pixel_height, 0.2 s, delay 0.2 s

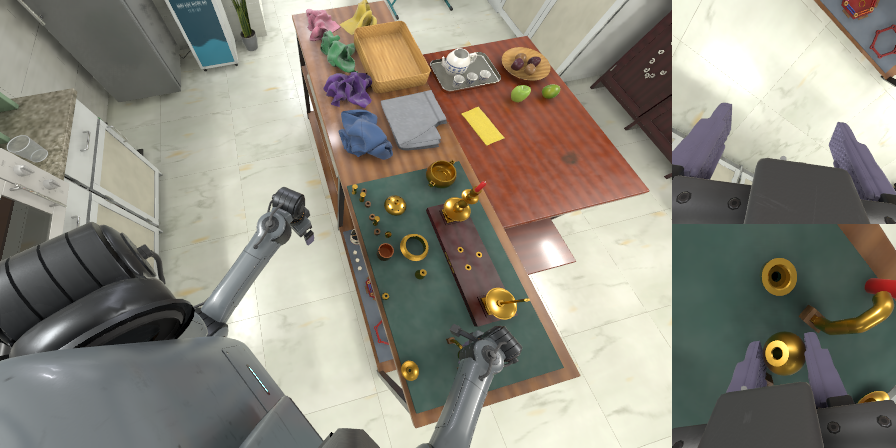R 416 923 -93, -2 97 -23, -40 -22 -89, 38. L -123 813 296, 0 100 0, 70 0 -72, 94. Base. Camera 977, 0 93 37, 100 0 0

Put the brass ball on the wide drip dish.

R473357068500486501490 L299229165 B500500500
